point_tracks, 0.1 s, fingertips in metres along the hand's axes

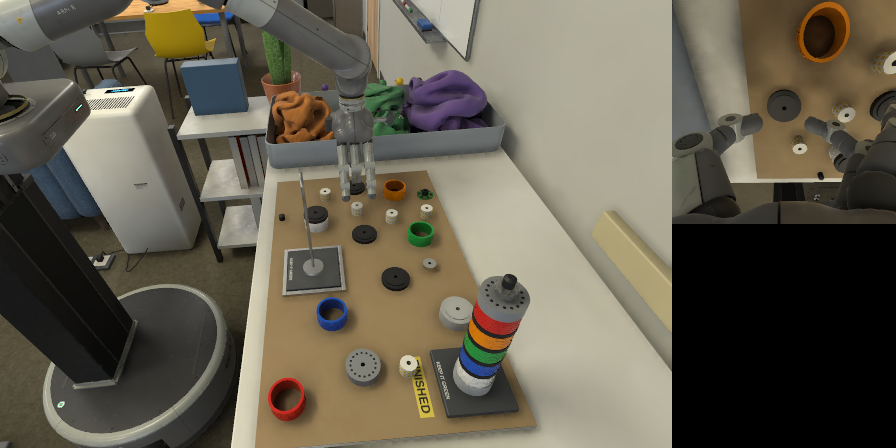R 47 -136 992, 5 77 64, 6 63 -77, 53, tips 0 -39 161, 30 124 157, 0 37 164, -30 122 160. Base. Camera 626, -5 -74 -67
0: (351.8, 127.8, 0.915)
1: (351.7, 163.4, 1.020)
2: (354.4, 178.2, 0.963)
3 thumb: (0.000, -0.039, 0.161)
4 index: (0.030, 0.124, 0.157)
5 middle: (0.000, 0.037, 0.164)
6 ring: (-0.030, 0.122, 0.160)
base: (0.000, 0.000, 0.000)

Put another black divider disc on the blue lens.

0: (351.9, 133.0, 0.924)
1: (351.8, 167.8, 1.029)
2: (354.5, 182.7, 0.972)
3 thumb: (0.000, -0.039, 0.162)
6 ring: (-0.030, 0.125, 0.156)
